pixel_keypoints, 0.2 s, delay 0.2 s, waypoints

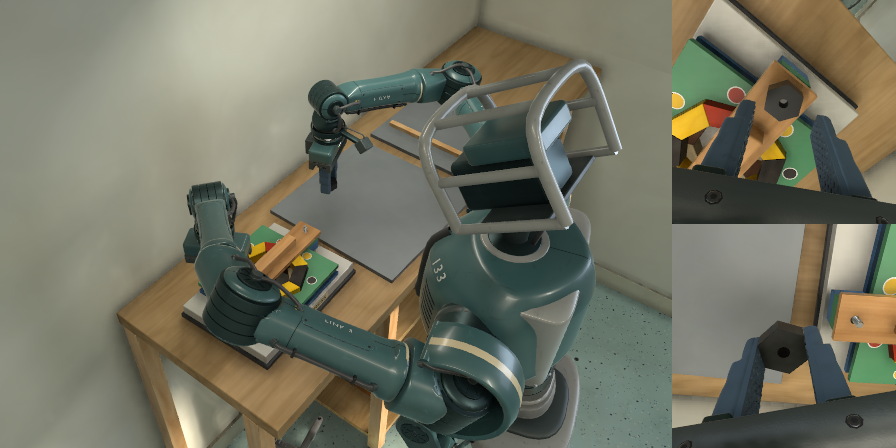R -16 -89 1462, 0 72 70, -31 66 -68, 31. L -211 113 1285, 0 72 69, -99 -10 11, 44. Base. Camera 1139, 0 -71 -70

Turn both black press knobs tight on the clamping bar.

R463403479465464473466474487 L381522504373586504406591504 B500500500
